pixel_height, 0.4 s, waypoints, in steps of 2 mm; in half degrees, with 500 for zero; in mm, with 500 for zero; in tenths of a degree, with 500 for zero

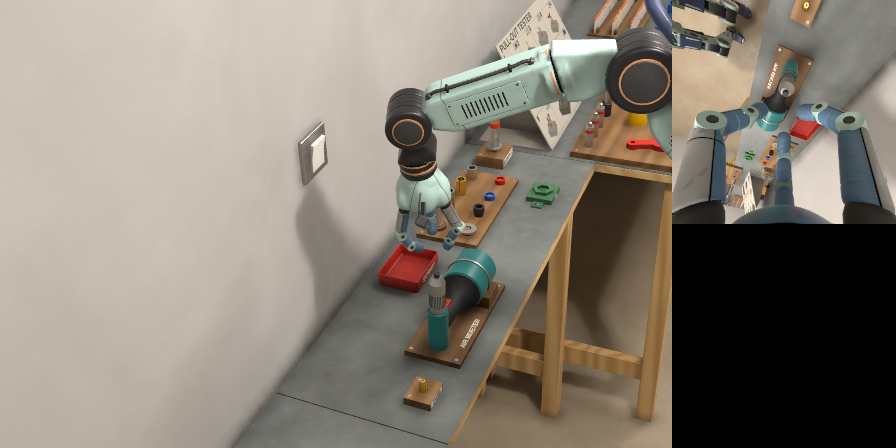R 92 906 1336, 12 99 12, -82 3 58, 37, tips 0 -29 146, 22 13 145, -22 13 145. Base. Camera 1983, -4 54 84, 100 8 0

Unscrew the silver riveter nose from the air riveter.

R423249531490543517512t500497501i506503502m494503502
